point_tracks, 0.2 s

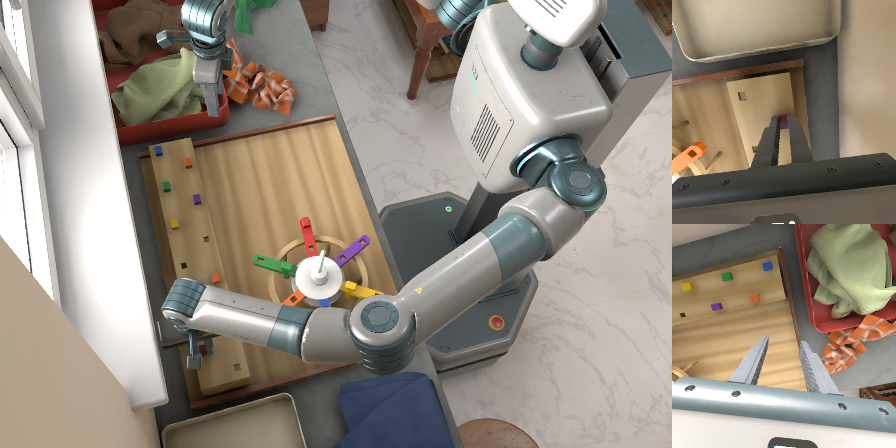R -265 -274 1521, -7 46 89, 7 -88 46, 52. L -271 254 1397, -8 46 88, -95 22 -20, 15. Base. Camera 1465, 7 -46 -89
0: (210.2, 63.0, 1.415)
1: (212.3, 112.2, 1.504)
2: (217.3, 86.3, 1.538)
10: (195.2, 329.0, 1.291)
11: (192.8, 350.6, 1.393)
12: (209.8, 346.1, 1.400)
base: (0.000, 0.000, 0.000)

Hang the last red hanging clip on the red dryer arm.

0: (210.3, 63.0, 1.415)
1: (212.4, 112.2, 1.504)
2: (217.4, 86.3, 1.537)
10: (193.2, 323.0, 1.259)
11: (194.5, 344.5, 1.363)
12: (204.5, 341.9, 1.367)
